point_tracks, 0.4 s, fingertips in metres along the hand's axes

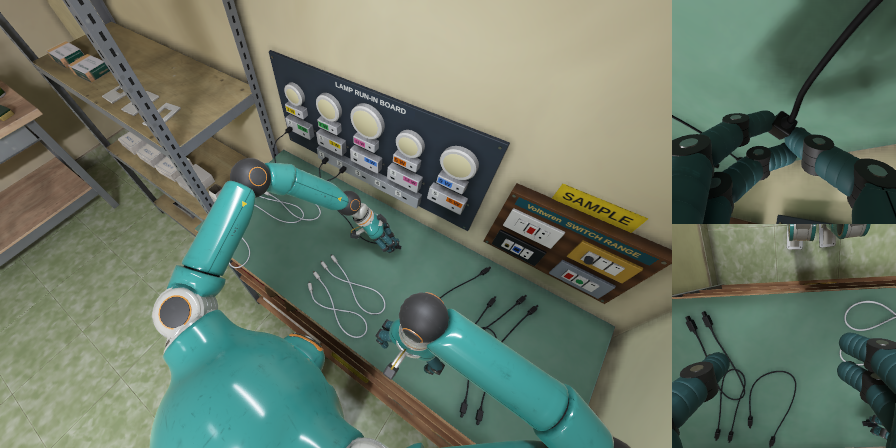R 148 268 701, 7 55 83, -79 -48 38, 80, tips 0 -49 146, 12 47 146, -12 47 146. L 188 60 1104, 65 51 56, 0 -74 67, 0, tips 0 9 144, 12 -14 147, -12 2 142. Base. Camera 1024, -7 -55 -83
0: (413.3, 336.7, 0.601)
1: (428.0, 367.6, 0.682)
2: (386.0, 337.7, 0.720)
3 thumb: (0.000, -0.049, 0.146)
4 index: (0.012, 0.047, 0.146)
5 middle: (-0.012, 0.047, 0.146)
10: (370.9, 222.5, 1.036)
11: (392.2, 238.9, 1.110)
12: (392.9, 243.7, 1.097)
13 thumb: (0.000, 0.009, 0.144)
14 index: (0.012, -0.014, 0.147)
15 middle: (-0.012, 0.002, 0.142)
base: (0.000, 0.000, 0.000)

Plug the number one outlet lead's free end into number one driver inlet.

0: (413.2, 336.5, 0.601)
1: (428.0, 367.5, 0.682)
2: (385.8, 337.6, 0.720)
4 index: (0.012, 0.048, 0.146)
5 middle: (-0.012, 0.048, 0.146)
10: (350.7, 222.4, 1.030)
11: (379.7, 231.2, 1.095)
12: (381.1, 235.9, 1.082)
13 thumb: (0.000, -0.007, 0.135)
14 index: (0.012, 0.009, 0.136)
15 middle: (-0.012, 0.008, 0.139)
